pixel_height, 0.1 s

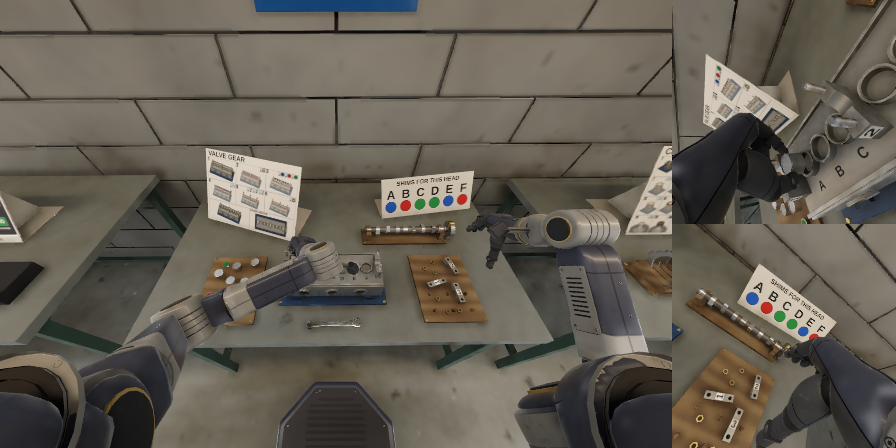R 390 495 355, 0 100 0, 0 0 100, 96, tips 15 -12 123, 21 106 124, 4 106 125, -13 107 122, -28 104 102. L -118 603 370, -50 87 -1, 1 0 -100, 13, tips 15 -28 125, 15 -67 125, 7 -45 62, -11 -43 56, -22 -42 51. Base. Head 0 49. Camera 742, 0 75 66, 100 0 0

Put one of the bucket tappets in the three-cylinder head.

R479244247500500500500 L298262134500500500487t501488497i502512497m500500500r500501500l500500500 B500500500
